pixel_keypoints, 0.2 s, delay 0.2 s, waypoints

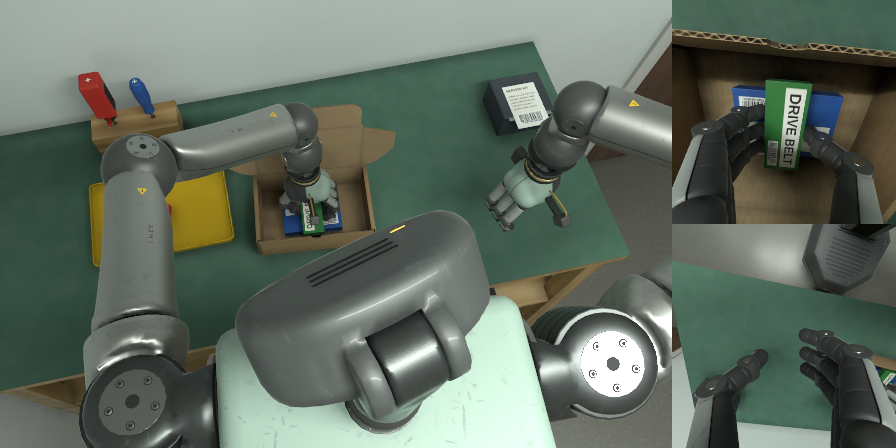R 331 -29 1088, -1 41 91, -89 42 -20, 36, tips 0 -28 145, 23 26 147, 0 26 147, -23 26 147. L -53 -35 1269, 4 41 91, -99 13 -2, 41, tips 0 30 145, 23 -28 147, 0 -28 146, -23 -29 146. Base. Camera 2004, 0 -41 -91

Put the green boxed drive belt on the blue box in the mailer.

R698429500691465500664486499t500500500i500500500m500500500r500500500 L470435500459477500489471500t500504500i500496500m500496500r500497500 B500499500
